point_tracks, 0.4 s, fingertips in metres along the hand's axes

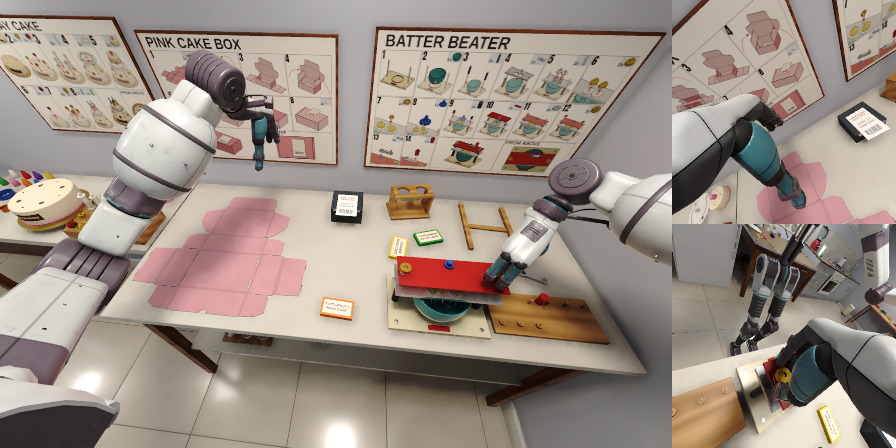R 414 125 645, -1 67 74, -82 42 -39, 30, tips 21 32 153, 34 83 154, 8 82 154. L -199 -212 748, 0 68 73, -12 72 -68, 119, tips 21 13 152, 30 -130 154, 6 -130 154. Base. Camera 749, 0 -68 -73
0: (528.8, 243.6, 0.556)
1: (507.6, 268.4, 0.655)
2: (496.0, 278.4, 0.636)
3 thumb: (0.021, 0.032, 0.153)
4 index: (0.034, 0.083, 0.154)
5 middle: (0.008, 0.082, 0.154)
10: (256.6, 107.1, 0.660)
11: (258.0, 163.0, 0.700)
12: (272.6, 137.1, 0.795)
13 thumb: (0.021, 0.013, 0.152)
14 index: (0.030, -0.130, 0.154)
15 middle: (0.006, -0.130, 0.154)
base: (0.000, 0.000, 0.000)

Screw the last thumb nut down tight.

0: (528.1, 242.6, 0.557)
1: (500.6, 266.3, 0.658)
2: (503.5, 279.7, 0.632)
3 thumb: (0.021, 0.038, 0.153)
4 index: (0.034, 0.078, 0.154)
5 middle: (0.009, 0.078, 0.154)
10: (256.2, 107.2, 0.660)
11: (257.7, 163.1, 0.701)
12: (272.3, 137.2, 0.795)
